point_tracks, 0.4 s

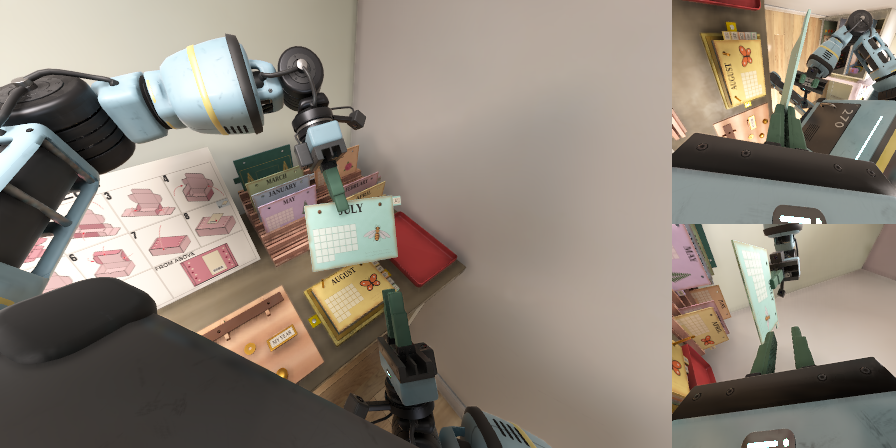R 89 118 354, -13 -98 14, 7 -15 -99, 22. L 8 -34 390, 32 94 13, 20 7 -98, 3. Base. Head 22 47. Camera 515, 0 -68 -73
0: (404.9, 379.3, 0.337)
1: (387.5, 295.2, 0.375)
2: (395.9, 299.9, 0.334)
10: (316.9, 135.0, 0.374)
11: (341.3, 203.1, 0.379)
12: (338.4, 203.3, 0.401)
base: (0.000, 0.000, 0.000)
head: (0.382, 0.820)

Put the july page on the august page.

0: (402.6, 369.9, 0.338)
1: (386.4, 286.8, 0.375)
2: (394.7, 290.8, 0.333)
10: (334.1, 142.5, 0.380)
11: (358.0, 208.0, 0.360)
12: (355.7, 210.2, 0.380)
head: (0.380, 0.820)
